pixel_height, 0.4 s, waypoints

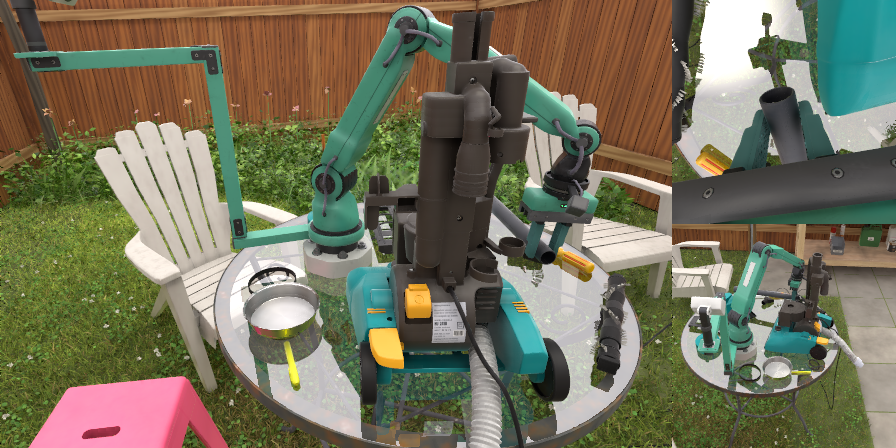R 381 377 645, -8 100 4, -100 -9 2, 30. Camera 502, -2 43 90, 100 4 0

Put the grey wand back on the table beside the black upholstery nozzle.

R535282055500501500470
